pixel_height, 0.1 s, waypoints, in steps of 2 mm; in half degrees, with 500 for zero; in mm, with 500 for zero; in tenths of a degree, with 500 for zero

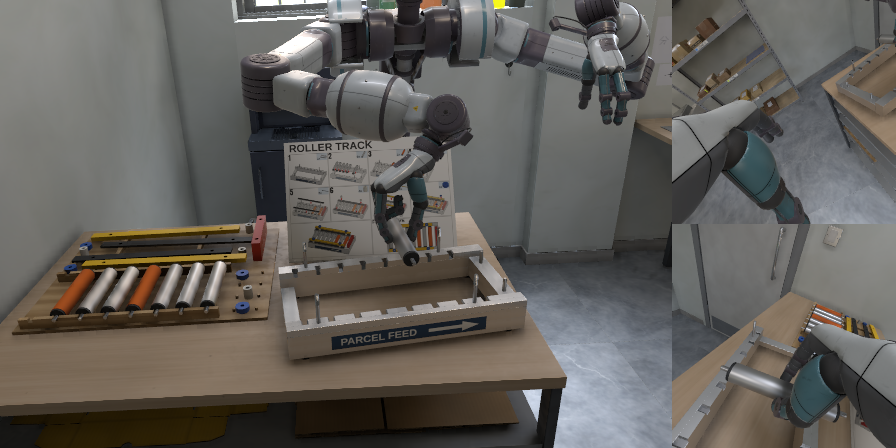R 105 493 1016, 2 96 -27, -99 -2 -14, 13, tips 21 35 153, 23 81 155, 9 56 79. L 601 333 1311, 0 100 0, -4 0 100, 119, tips 21 14 152, 30 -130 154, 6 -130 154. Base. Camera 1512, -2 42 91, 100 5 0

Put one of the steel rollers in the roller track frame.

R426232509500501498487t503521494i503479494m500500500 L596108590500500500500t500500500i500500500 B500500500
